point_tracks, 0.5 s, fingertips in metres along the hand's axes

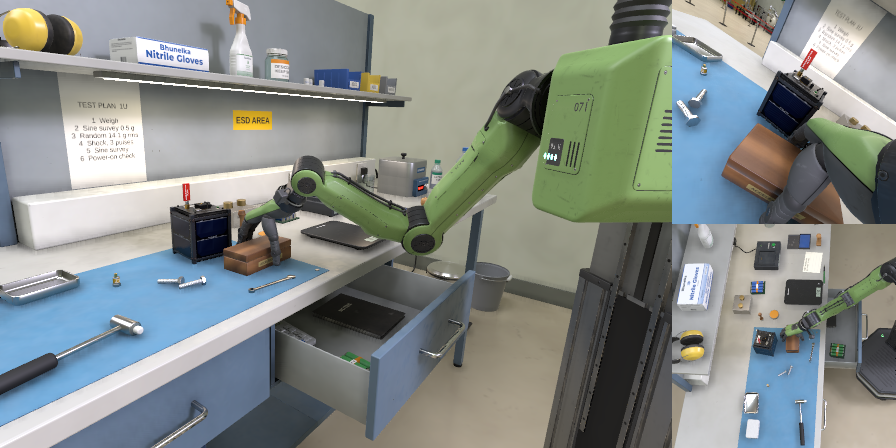R -177 68 933, -12 96 24, -84 -22 49, 93, tips 15 -7 124, 21 101 126, 4 101 125, -12 102 122. Camera 532, 4 -96 -26
0: (261.2, 201.1, 0.905)
1: (276.4, 259.5, 0.905)
2: (239.1, 246.5, 0.961)
3 thumb: (0.015, -0.007, 0.124)
4 index: (0.021, 0.101, 0.126)
5 middle: (0.004, 0.101, 0.125)
6 ring: (-0.012, 0.102, 0.122)

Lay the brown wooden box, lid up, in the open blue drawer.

0: (261.4, 201.2, 0.904)
1: (274.0, 258.7, 0.908)
2: (241.5, 247.3, 0.957)
3 thumb: (0.015, 0.003, 0.124)
4 index: (0.021, 0.094, 0.126)
5 middle: (0.004, 0.092, 0.125)
6 ring: (-0.012, 0.093, 0.122)
